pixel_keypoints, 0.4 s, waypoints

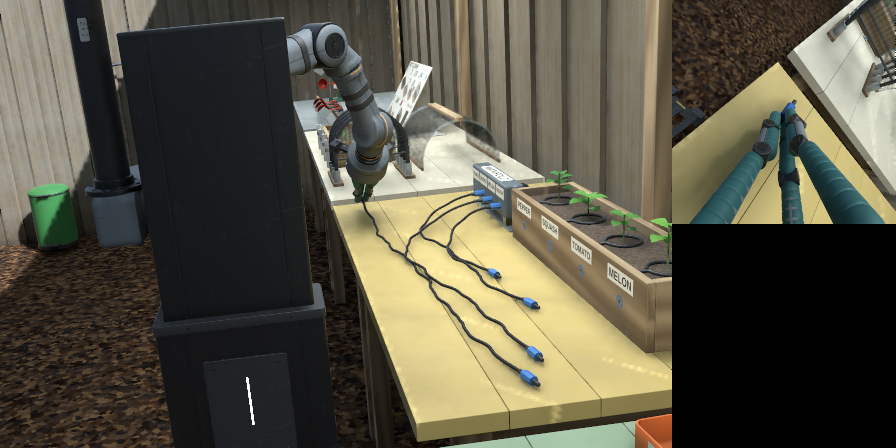R 66 -73 1959, -6 47 88, -18 -87 45, 9. Base. Camera 526, -9 -96 -28

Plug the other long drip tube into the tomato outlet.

R531400495535445495535435493 B500500500
